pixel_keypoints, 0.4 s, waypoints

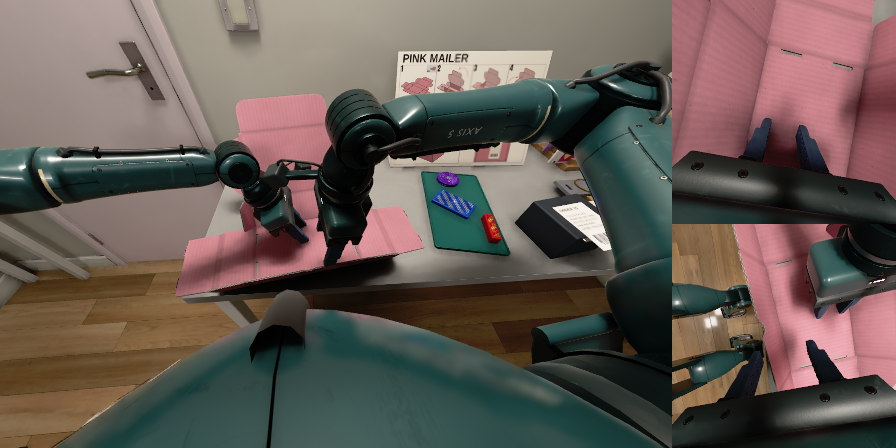R -17 31 391, -19 61 77, -21 -79 57, 60. L -79 16 516, 39 53 75, 21 74 -63, 36. Base. Head -10 49. Camera 419, 0 -65 -76

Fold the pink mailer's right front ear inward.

R521458477511547513503518456 L436469521467530514465499521 B500500500 E503497
